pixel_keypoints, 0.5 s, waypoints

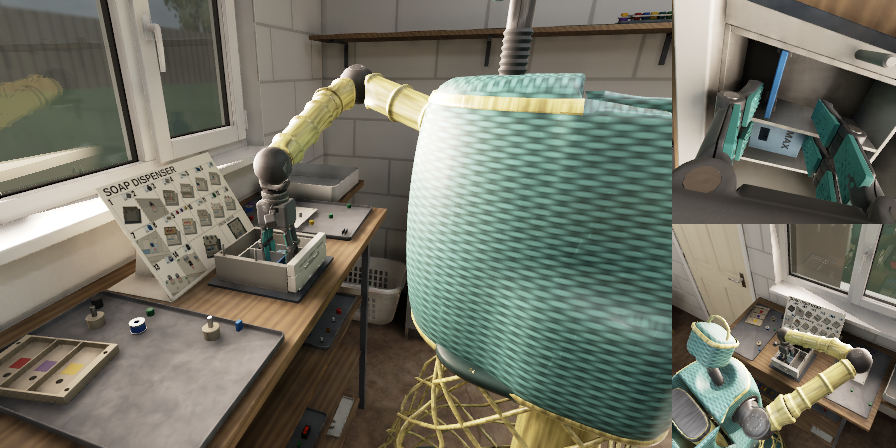R -140 78 975, 2 91 41, -94 -12 31, 51. Base. Camera 1397, -1 -93 -37

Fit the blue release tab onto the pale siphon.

R440477500460546497429539502 B500500500
